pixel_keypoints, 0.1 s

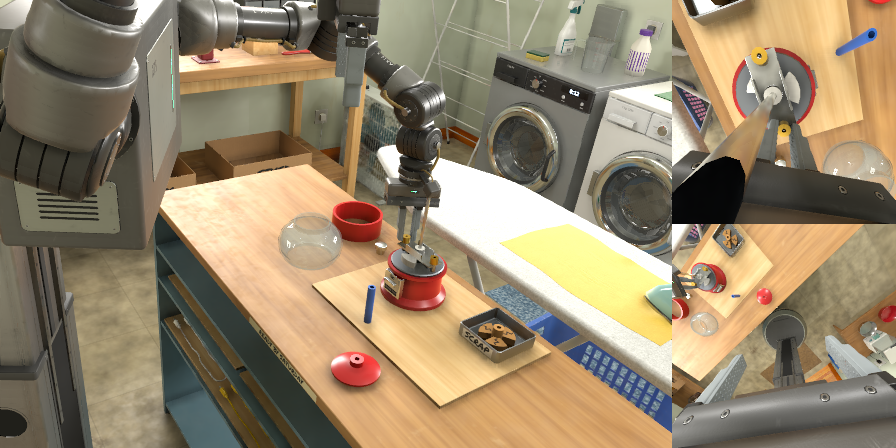R 15 -183 841, -8 87 49, 7 49 -87, 110. L 153 23 1416, -8 92 37, -99 -4 -10, 17. Base. Camera 828, 8 -87 -49

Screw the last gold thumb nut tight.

R519144500 L577436500558513501582516499 B500500500
